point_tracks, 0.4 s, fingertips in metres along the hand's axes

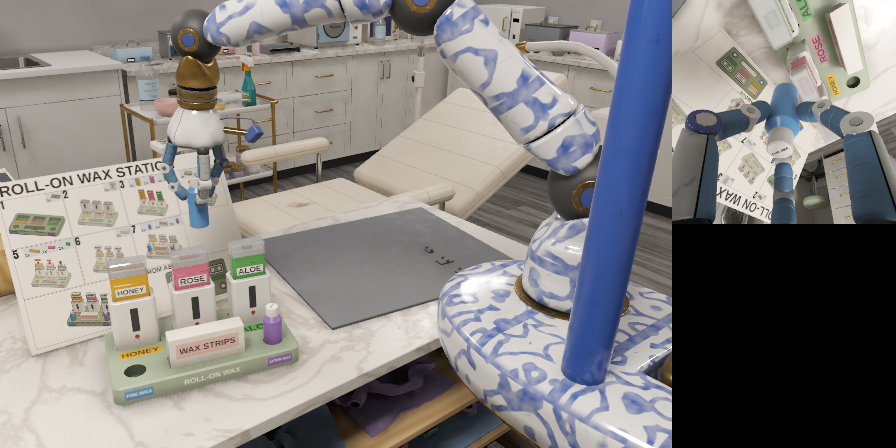R -226 -49 994, -10 88 46, -58 32 -75, 27, tips 0 -22 146, 18 11 146, -19 10 146. Base. Camera 622, 1 -92 -39
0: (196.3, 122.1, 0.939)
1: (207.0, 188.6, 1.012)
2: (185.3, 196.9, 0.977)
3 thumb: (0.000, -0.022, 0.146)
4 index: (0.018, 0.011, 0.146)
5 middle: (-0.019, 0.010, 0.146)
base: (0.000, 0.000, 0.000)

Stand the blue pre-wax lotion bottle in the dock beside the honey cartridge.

0: (154.9, 130.4, 0.854)
1: (163.8, 204.2, 0.920)
2: (148.5, 211.3, 0.893)
3 thumb: (0.000, -0.016, 0.144)
4 index: (0.011, 0.005, 0.142)
5 middle: (-0.010, 0.005, 0.142)
